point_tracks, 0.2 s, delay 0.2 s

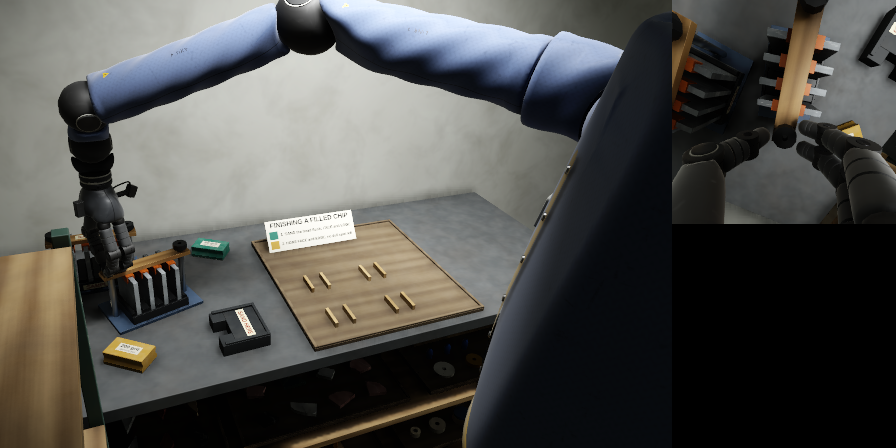R -484 79 1208, -6 89 46, 75 35 -57, 35, tips 0 -30 177, 15 28 178, -15 28 178. Camera 1654, 5 -88 -46
0: (99.5, 209.4, 1.152)
1: (100.4, 255.1, 1.223)
2: (113.9, 265.1, 1.192)
3: (0.000, -0.030, 0.177)
4: (0.015, 0.028, 0.178)
5: (-0.015, 0.028, 0.178)

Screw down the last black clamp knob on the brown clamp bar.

0: (99.1, 208.6, 1.150)
1: (92.2, 260.1, 1.200)
2: (120.1, 258.7, 1.212)
3: (0.000, -0.030, 0.176)
5: (-0.015, 0.027, 0.177)
